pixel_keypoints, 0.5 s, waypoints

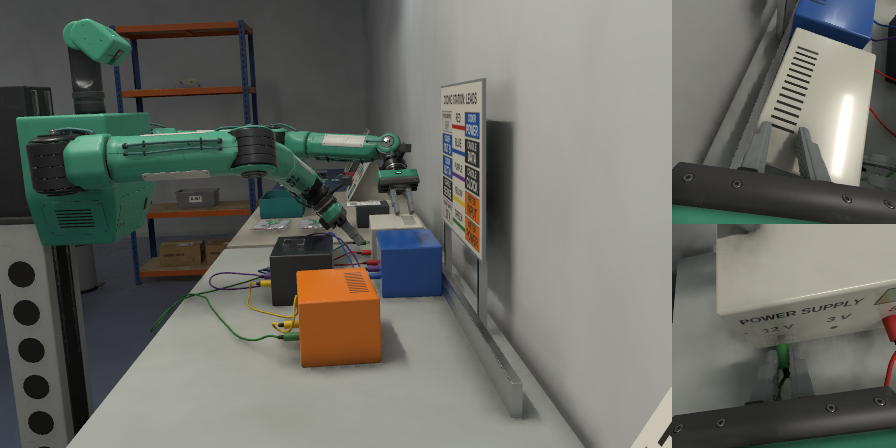R 62 43 1730, 68 73 11, -3 18 -98, 13. L 185 -39 1722, 14 85 -51, -99 7 -15, 28. Base. Camera 1210, -4 -98 -18

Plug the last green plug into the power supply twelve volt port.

R498474500527521496527524503 L559432500556487501576485502 B500500500
